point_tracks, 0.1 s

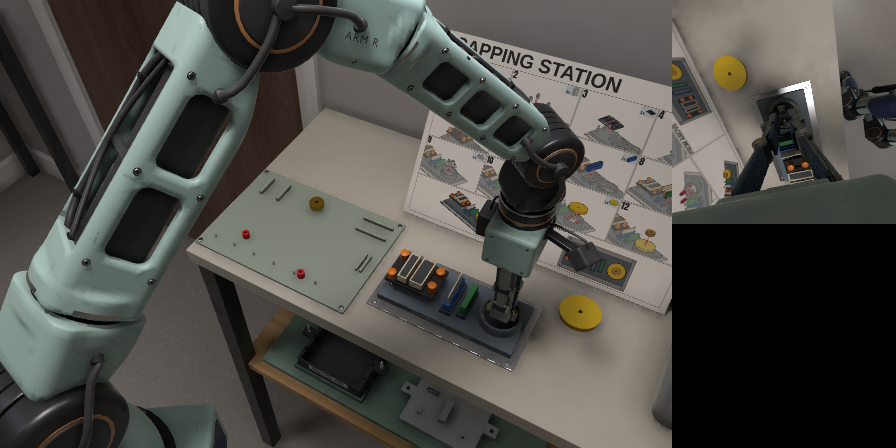R 231 106 853, 7 67 74, -53 66 -54, 16. Base. Camera 775, -6 -67 -74
0: (516.8, 244.0, 0.764)
1: (509.0, 290.9, 0.863)
2: (499.0, 310.0, 0.843)
base: (0.000, 0.000, 0.000)

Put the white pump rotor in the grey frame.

0: (516.1, 246.7, 0.768)
1: (507.6, 294.7, 0.865)
2: (499.4, 310.3, 0.849)
